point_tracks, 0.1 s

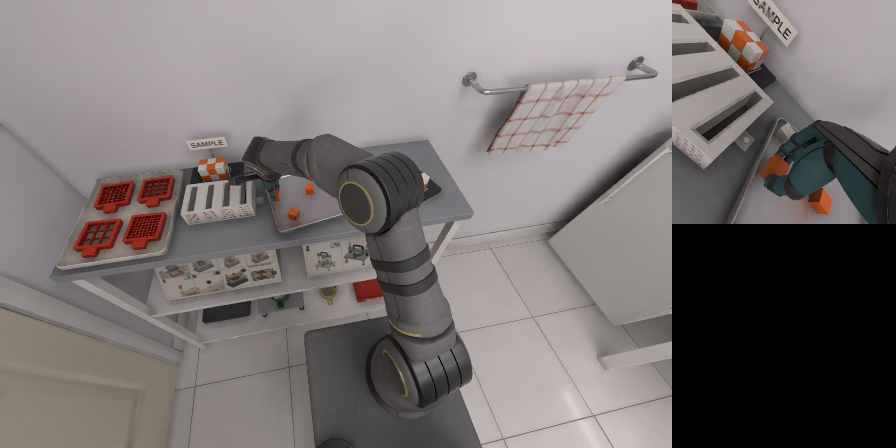R -178 -89 755, 2 67 74, -14 -73 67, 20, tips 12 21 104, 18 52 106, 3 54 105. Base. Camera 596, 0 -59 -81
0: (263.8, 155.5, 0.666)
1: (272.6, 196.3, 0.741)
2: (272.9, 187.3, 0.768)
3: (0.012, 0.021, 0.104)
4: (0.018, 0.052, 0.106)
5: (0.003, 0.054, 0.105)
base: (0.000, 0.000, 0.000)

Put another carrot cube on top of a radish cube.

0: (273.3, 137.6, 0.647)
1: (281.9, 179.7, 0.727)
2: (281.4, 174.2, 0.744)
3: (0.014, 0.035, 0.100)
4: (0.017, 0.043, 0.103)
5: (0.003, 0.049, 0.103)
